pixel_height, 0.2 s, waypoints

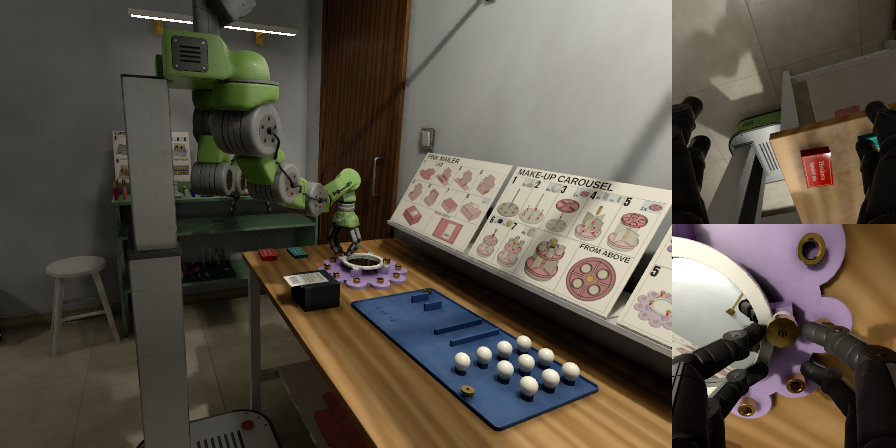R 48 473 1450, 0 100 0, -89 0 45, 29, tips 19 -23 147, 18 23 147, -18 22 146, -18 -22 146. L -337 389 1698, 0 100 0, 99 0 11, 126, tips 18 74 147, 18 -74 147, -18 -74 147, -18 74 147. Base. Camera 539, 1 25 97, 100 -4 0

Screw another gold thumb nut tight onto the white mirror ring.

R341249066500440500499t500500500i500499500m500500500r500500500 L250208151500500500500 B500500500
